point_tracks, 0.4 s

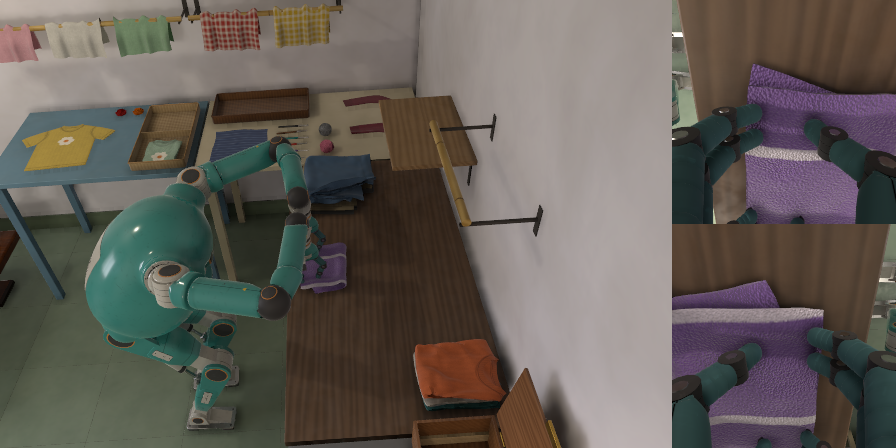R -86 171 1844, 13 73 67, -99 14 4, 37, tips 0 -27 145, 12 27 146, -12 27 146. L -90 88 1940, 13 74 66, 99 -14 -4, 33, tips 0 25 145, 12 -26 146, -12 -25 146. Base. Camera 2170, -5 -74 -67
0: (302.6, 249.4, 1.764)
1: (317.4, 273.7, 1.843)
2: (300.4, 276.1, 1.845)
3: (0.000, -0.027, 0.145)
4: (0.012, 0.027, 0.146)
5: (-0.012, 0.027, 0.146)
10: (303.2, 222.8, 1.860)
11: (316.7, 247.2, 1.939)
12: (301.5, 249.4, 1.941)
13: (0.000, 0.025, 0.145)
14: (0.012, -0.026, 0.146)
15: (-0.012, -0.025, 0.146)
base: (0.000, 0.000, 0.000)

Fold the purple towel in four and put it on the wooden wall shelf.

0: (303.3, 250.9, 1.769)
1: (318.2, 275.0, 1.849)
2: (300.3, 277.4, 1.851)
3: (0.000, -0.029, 0.146)
4: (0.012, 0.028, 0.146)
5: (-0.012, 0.028, 0.146)
10: (302.8, 224.6, 1.864)
11: (316.9, 248.7, 1.943)
12: (300.6, 251.0, 1.945)
13: (0.000, 0.028, 0.146)
14: (0.012, -0.026, 0.147)
15: (-0.012, -0.026, 0.147)
